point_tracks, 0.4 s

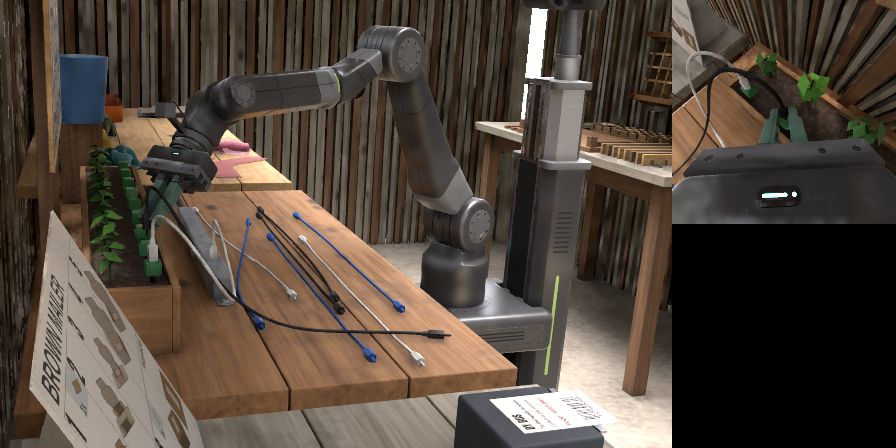R -288 -12 1250, -37 82 -45, -89 -16 44, 13. Base. Camera 1275, 5 -97 -25
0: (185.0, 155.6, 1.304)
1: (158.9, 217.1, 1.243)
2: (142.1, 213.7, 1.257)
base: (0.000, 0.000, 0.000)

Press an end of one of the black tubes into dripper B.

0: (185.5, 155.5, 1.304)
1: (156.1, 216.4, 1.246)
2: (145.9, 214.3, 1.255)
